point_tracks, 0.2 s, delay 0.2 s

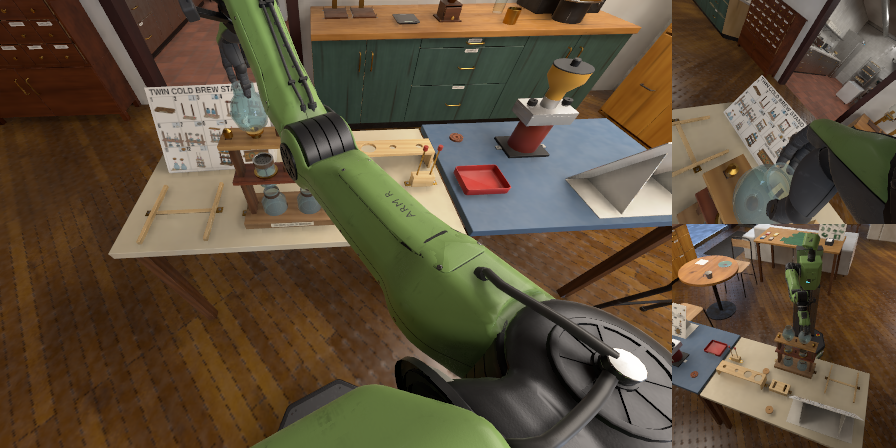R -208 -305 576, 0 62 78, -51 -67 54, 40, tips 14 18 124, 24 72 125, 6 72 125, -11 43 56. Base. Head -25 52. Camera 685, 0 -61 -79
0: (222.9, 17.4, 0.482)
1: (245.4, 90.2, 0.560)
2: (236.9, 79.7, 0.592)
3: (0.014, 0.018, 0.124)
4: (0.024, 0.072, 0.125)
5: (0.006, 0.072, 0.125)
6: (-0.011, 0.043, 0.056)
base: (0.000, 0.000, 0.000)
head: (-0.437, 0.909)

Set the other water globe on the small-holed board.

0: (225.6, 25.8, 0.492)
1: (246.2, 94.8, 0.574)
2: (239.8, 86.7, 0.598)
3: (0.016, 0.039, 0.120)
4: (0.023, 0.062, 0.123)
5: (0.006, 0.062, 0.123)
6: (-0.010, 0.042, 0.056)
